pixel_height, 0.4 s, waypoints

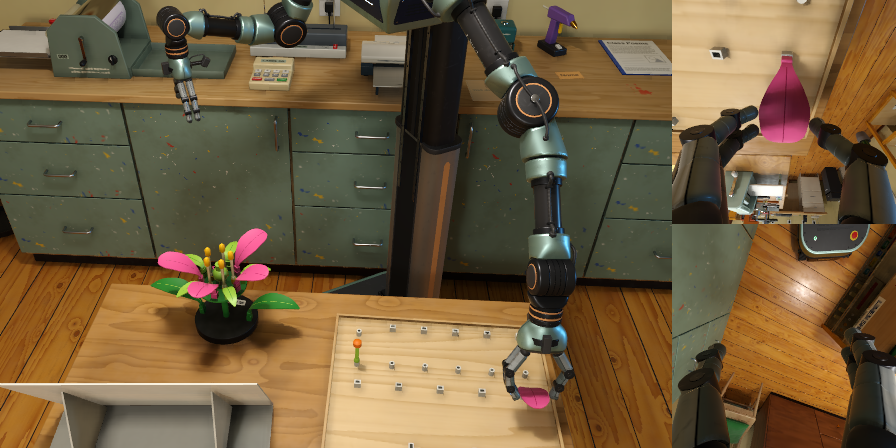R -417 867 1623, 0 100 0, 44 0 -90, 126, tips 0 -75 146, 12 74 147, -12 74 147. L 383 1019 772, -3 93 -36, 100 0 -8, 56, tips 0 37 146, 12 -36 147, -12 -36 147. Base. Camera 1111, 0 62 78, 100 0 0

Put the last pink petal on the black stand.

R185104244500500500500 L534390091500500500480t500491499i500508499m500507499 B500501500
